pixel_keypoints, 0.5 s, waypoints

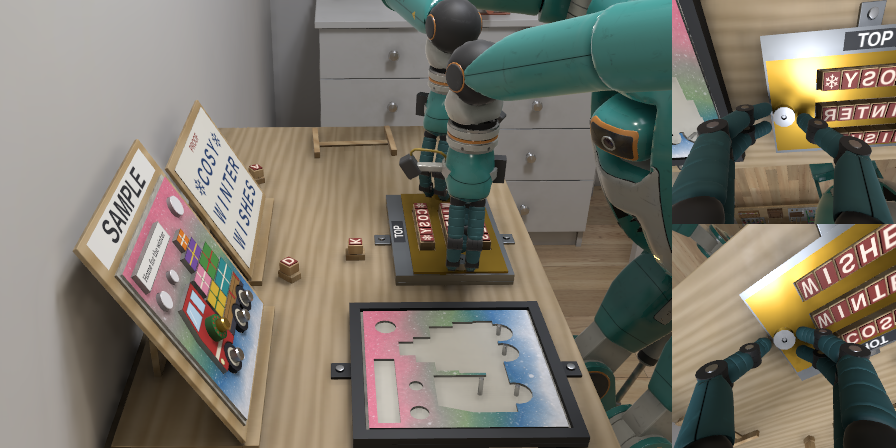R 157 -60 1162, 0 87 49, -47 43 -77, 27, tips 0 -23 145, 12 21 147, -12 21 146. L 159 34 995, 0 87 49, 13 -49 86, 27, tips 0 23 146, 12 -21 147, -12 -21 146. Base. Camera 1408, -1 -87 -49

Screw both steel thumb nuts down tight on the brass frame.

R609325500592431498615447502t500500500i500500500m500500500 L631411499607531488639544511t500500500i500499500m500500500 B500500500
